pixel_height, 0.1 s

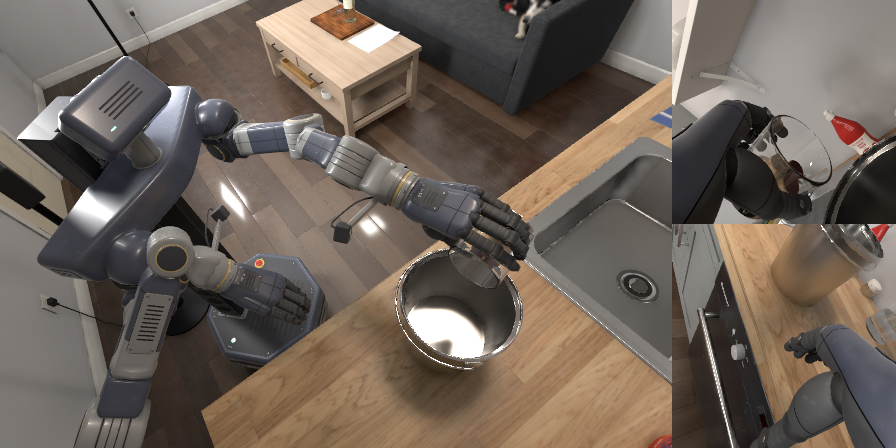R -203 628 248, 0 100 0, 98 0 -19, 96, tips 15 -12 123, 21 106 124, 4 106 125, -13 107 122, -28 104 102. L 156 447 227, 67 68 -29, -46 69 57, 69, tips 16 -7 125, 21 -90 126, 4 -91 125, -13 -90 121, -28 -91 108. Camera 728, -11 83 55, 99 13 0

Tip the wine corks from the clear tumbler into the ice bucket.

R277298100500500500500 L482257278515502490485t498480499i500510501m500502501r500501500
